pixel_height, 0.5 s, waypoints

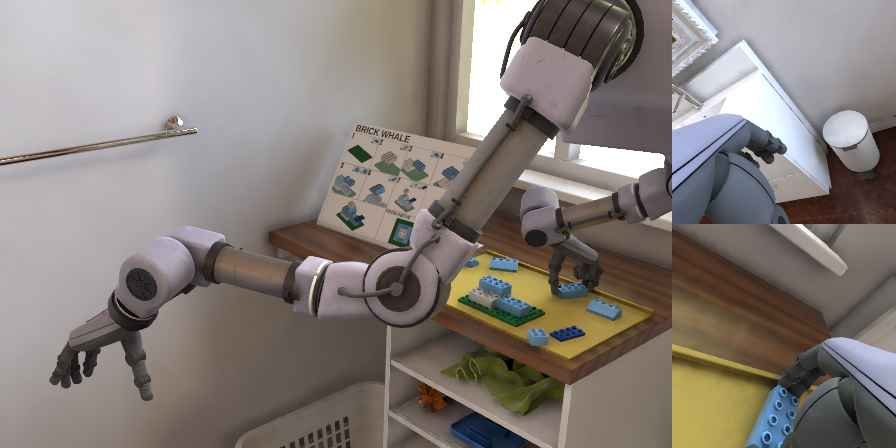R 522 728 1646, 1 100 0, 96 0 28, 63, tips 15 10 125, 24 88 125, 5 88 125, -11 40 65, -27 37 59. L -311 605 1018, 0 100 0, 89 0 -46, 96, tips 15 12 123, 26 -105 124, 5 -106 125, -16 -106 122, -40 -102 103. Base. Camera 758, 0 34 94, 100 -1 0

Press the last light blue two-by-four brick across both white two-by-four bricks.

R563269071500478500481t501529494i499485499m500485497r500500497l500500497 B500500500
